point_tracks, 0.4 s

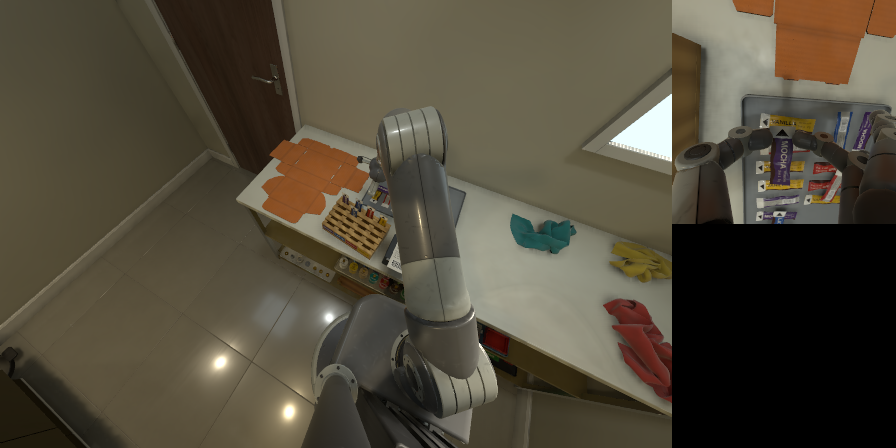R 177 -168 996, -1 39 92, 43 -83 36, 23, tips 0 -26 158, 30 113 166, 0 20 160, -30 114 166. Base. Camera 1658, 0 -50 -87
0: (380.1, 168.7, 0.885)
1: (372.9, 189.0, 0.988)
2: (376.5, 181.6, 1.003)
3: (0.000, -0.026, 0.158)
4: (0.030, 0.113, 0.166)
5: (0.000, 0.020, 0.160)
6: (-0.030, 0.114, 0.166)
base: (0.000, 0.000, 0.000)

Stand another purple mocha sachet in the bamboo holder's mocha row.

0: (379.8, 166.6, 0.802)
1: (370.6, 178.5, 0.921)
2: (378.0, 172.7, 0.922)
3: (0.000, -0.024, 0.157)
4: (0.030, 0.113, 0.165)
5: (0.000, 0.018, 0.159)
